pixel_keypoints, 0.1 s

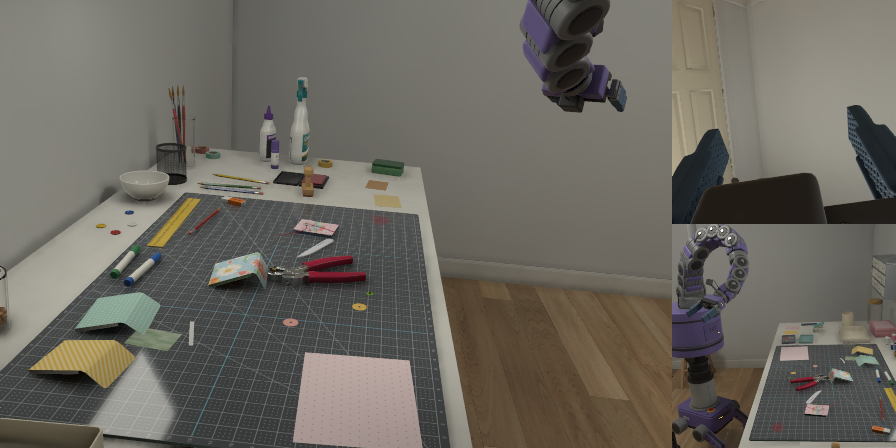R 463 -225 1112, 58 14 80, -78 -19 60, 94. Base. Camera 524, 7 -93 -35

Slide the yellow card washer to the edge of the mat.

R733282501784318501720311501 B538495548
